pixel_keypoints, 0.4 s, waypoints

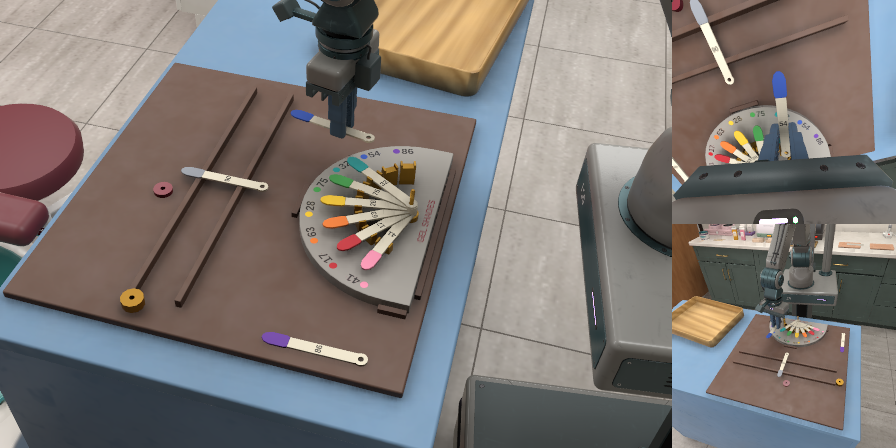R 8 -134 1077, -1 70 72, 47 -63 62, 13. Camera 1657, 2 -70 -71

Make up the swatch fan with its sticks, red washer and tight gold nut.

R560269466547388475561382462
